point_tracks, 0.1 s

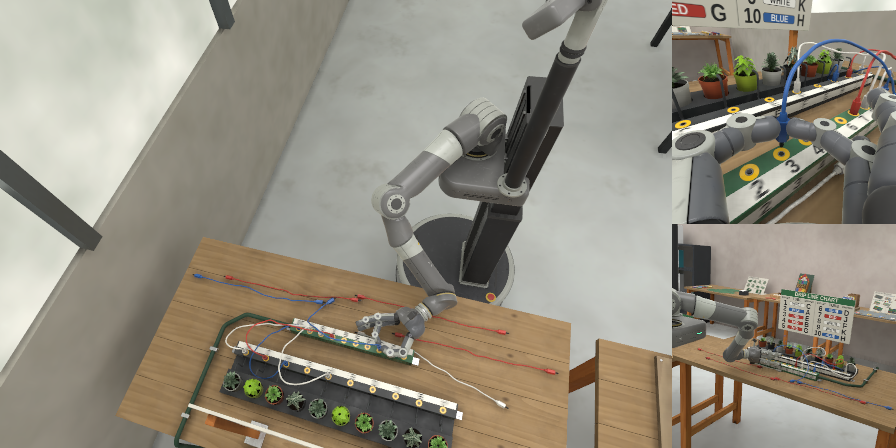R 143 408 1445, -80 57 -17, -58 -68 45, 5, tips 0 -16 158, 30 95 176, 0 12 160, -30 95 176. Base. Camera 1547, -9 -50 -86
0: (406.1, 323.7, 1.465)
1: (380.4, 348.7, 1.439)
2: (375.8, 342.6, 1.451)
3: (0.000, -0.016, 0.158)
4: (0.030, 0.095, 0.176)
5: (0.000, 0.012, 0.160)
6: (-0.030, 0.095, 0.176)
base: (0.000, 0.000, 0.000)

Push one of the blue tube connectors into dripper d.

0: (405.7, 324.1, 1.469)
1: (379.6, 348.5, 1.444)
2: (375.9, 343.6, 1.453)
3: (0.000, 0.000, 0.147)
5: (0.000, -0.014, 0.141)
